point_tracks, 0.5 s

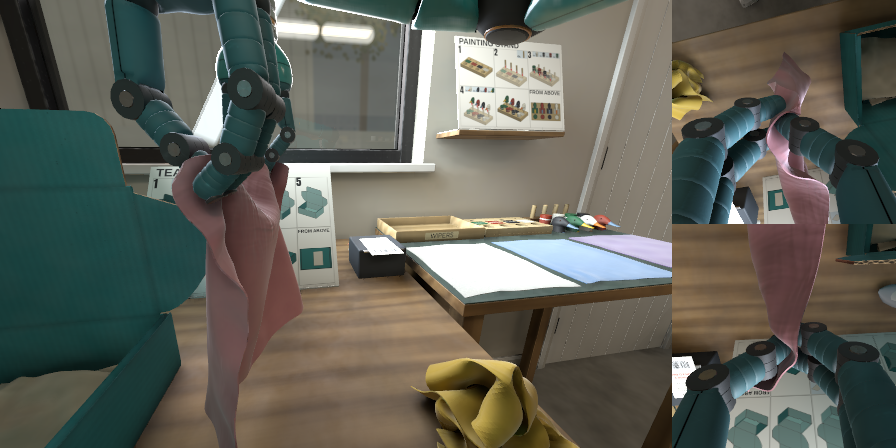R -101 -82 322, 0 97 26, -99 4 -14, 0, tips 0 -3 145, 12 3 147, -12 7 147. L -77 -32 141, 0 97 26, -99 -3 11, 0, tips 0 1 145, 12 -7 147, -12 -3 147. Base. Head -25 15. Camera 277, 0 -97 -26
0: (253.7, 63.9, 0.292)
1: (269.3, 163.2, 0.324)
2: (254.3, 163.3, 0.321)
3: (0.000, -0.003, 0.145)
4: (0.012, 0.003, 0.147)
5: (-0.012, 0.007, 0.147)
10: (173.2, -92.0, 0.110)
11: (192.3, 169.5, 0.142)
12: (223.4, 169.8, 0.139)
13: (0.000, 0.001, 0.145)
14: (0.012, -0.007, 0.147)
15: (-0.012, -0.003, 0.147)
base: (0.000, 0.000, 0.000)
head: (-0.435, 0.261)

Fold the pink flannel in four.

0: (253.6, 63.9, 0.291)
1: (269.2, 163.2, 0.324)
2: (254.2, 163.3, 0.321)
3: (0.000, 0.019, 0.131)
4: (0.012, -0.015, 0.136)
5: (-0.012, -0.013, 0.137)
10: (173.2, -91.6, 0.110)
11: (192.4, 169.6, 0.142)
12: (223.4, 169.8, 0.140)
13: (0.000, -0.021, 0.131)
14: (0.012, 0.012, 0.138)
15: (-0.012, 0.014, 0.137)
head: (-0.433, 0.263)
